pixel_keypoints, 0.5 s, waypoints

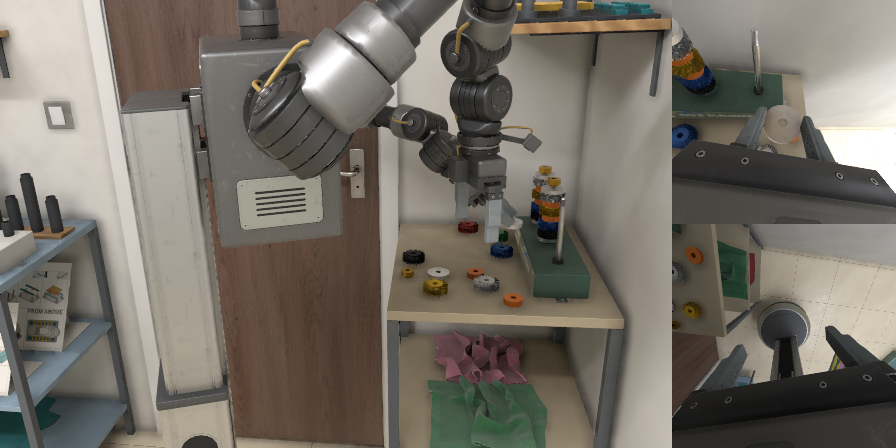R 234 -3 1040, 4 94 35, 20 34 -92, 110. L 383 -17 1377, 73 69 -1, -34 34 -88, 49. Base. Camera 670, -4 -94 -35

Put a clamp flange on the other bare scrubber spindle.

R641392500 L669381498708442506707430502
